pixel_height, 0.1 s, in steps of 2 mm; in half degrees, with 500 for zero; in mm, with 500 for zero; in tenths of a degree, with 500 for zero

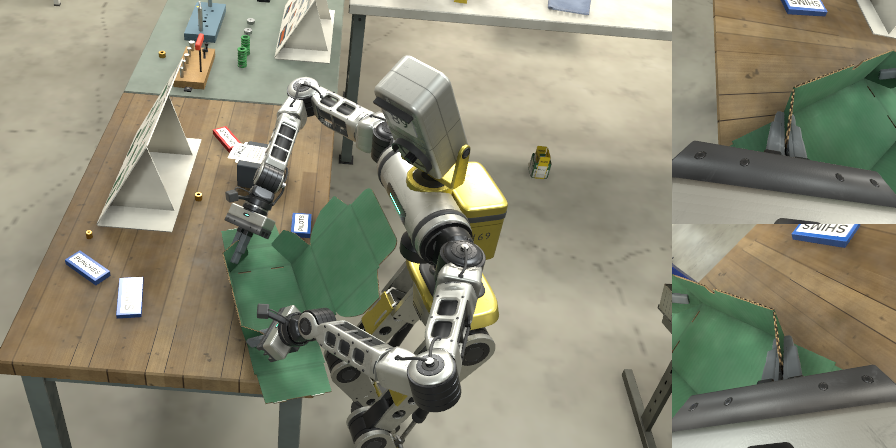R -155 1301 1392, -36 69 -63, -80 13 59, 2. L -84 1302 1135, -62 69 37, 39 -13 91, 2. Base. Camera 2199, 5 65 76, 100 -7 0

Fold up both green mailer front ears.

R233258449504518501498 L254338448495481498498 B500500500
